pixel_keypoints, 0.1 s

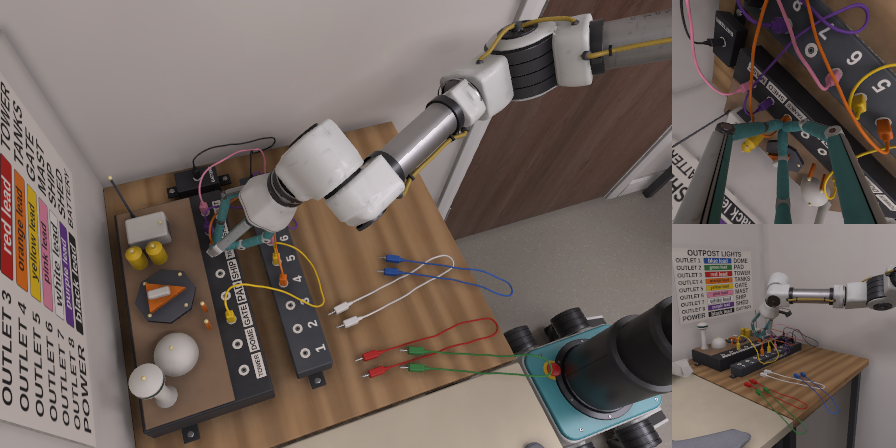R -194 34 805, -61 40 69, 39 90 -19, 0, tips 0 -8 199, 1 2 198, -8 2 198. Base. Camera 802, 5 -51 -86

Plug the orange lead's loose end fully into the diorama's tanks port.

R417486506382522507386539507t500504499i497497498m506499498 B500500500
